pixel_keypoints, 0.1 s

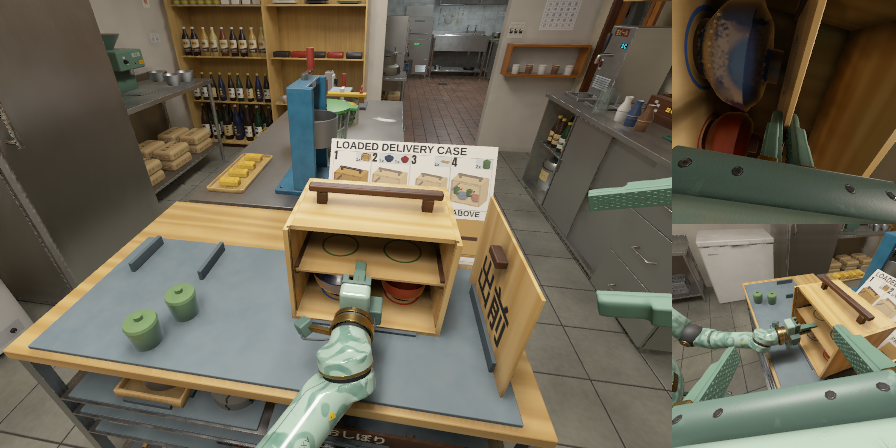R 234 18 279, -78 7 62, 41 -69 60, 110. L 48 91 633, 16 -55 82, 0 -83 -55, 6. Base. Head 9 33. Camera 1371, 0 -84 -55

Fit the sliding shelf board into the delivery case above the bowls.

R921520502 L516641501524549483523587518 B500500500 E500501
